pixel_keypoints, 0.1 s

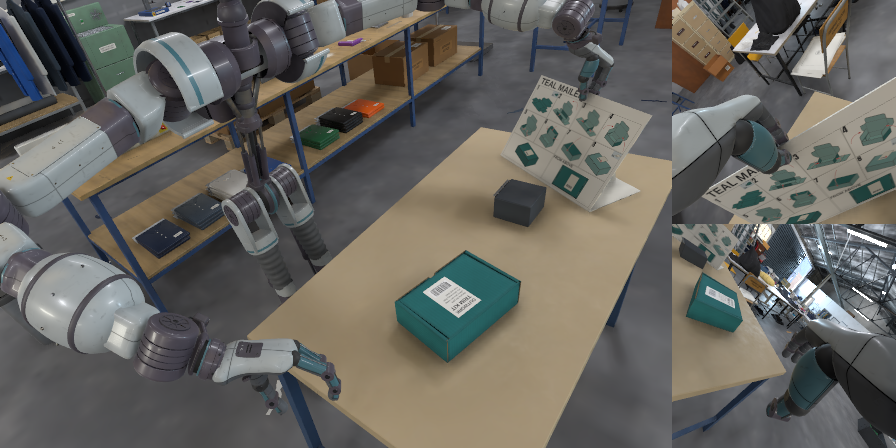R -55 300 762, 51 76 40, 86 -44 -25, 86, tips 21 5 154, 30 111 155, 5 111 155. L 770 -397 1331, 0 83 56, -94 19 -27, 0, tips 21 -50 152, 29 -67 154, 5 -68 154. Base. Camera 1673, -17 -78 -60

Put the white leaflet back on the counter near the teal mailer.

R430687500444766499493737501t500501500i500500500m500500500 L759245498744306498749305498t502479491i500515494m501507497
